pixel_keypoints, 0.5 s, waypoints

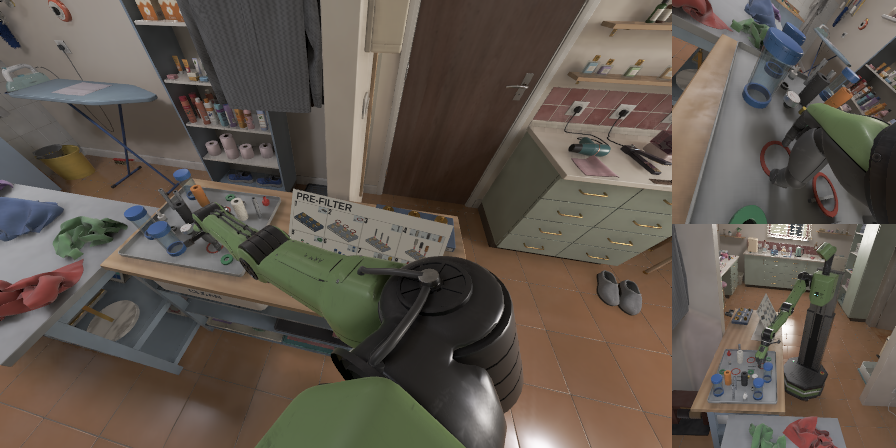R -438 70 800, 0 66 75, -79 -47 41, 26, tips 15 18 124, 15 73 125, 6 45 63, -10 42 56. Base. Head -48 48. Camera 664, 0 -66 -75

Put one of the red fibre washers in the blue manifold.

R360487482379526487374519480t500507499i501491499m500500500r500500501 B500500500 E498500
